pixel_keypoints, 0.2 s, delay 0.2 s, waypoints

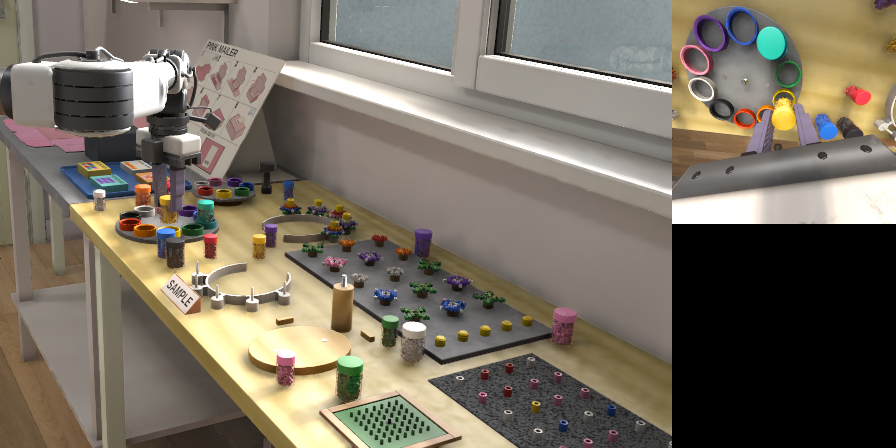R -286 -38 1433, -5 95 30, 79 23 -57, 29. Base. Camera 488, 5 -95 -31

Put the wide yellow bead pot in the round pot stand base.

R332366500325465500342473501
